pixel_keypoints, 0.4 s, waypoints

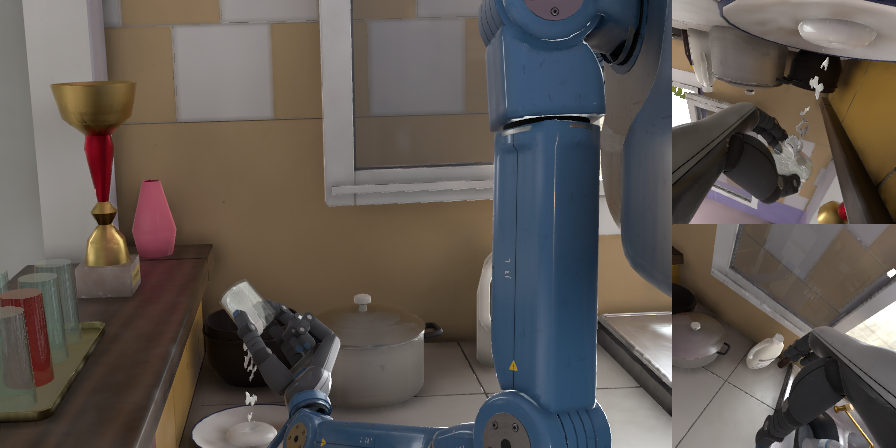R 371 -97 1593, 3 98 20, -4 -19 98, 136, tips 21 -15 175, 30 148 177, 6 149 178, -18 150 173, -40 147 146. L -131 155 1549, -62 -73 30, -47 3 -88, 51, tips 22 -29 176, 33 -101 178, 8 -100 178, -14 -61 79, -31 -59 72. Camera 670, -3 -98 -20

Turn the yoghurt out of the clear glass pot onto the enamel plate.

R717307500729423500704405500 L463719500412635503430630495t502468492i498515497m500515495r500500500l501500500
